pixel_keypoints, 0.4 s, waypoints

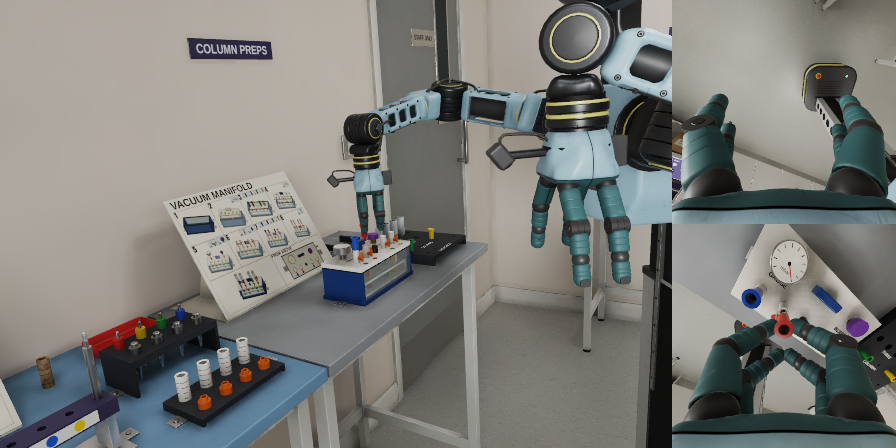R 83 4 1187, 10 97 24, -4 -23 97, 8, tips 18 -12 130, 19 12 131, -19 6 128, -19 -6 128. L 261 31 565, 10 97 23, 5 -24 97, 112, tips 19 66 131, 19 -66 131, -19 -66 131, -19 66 131. Base. Camera 451, -9 -97 -23

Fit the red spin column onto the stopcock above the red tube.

R530426501535505503534502497t500511496i500483493m500491495r500509496 L737375501 B500500500
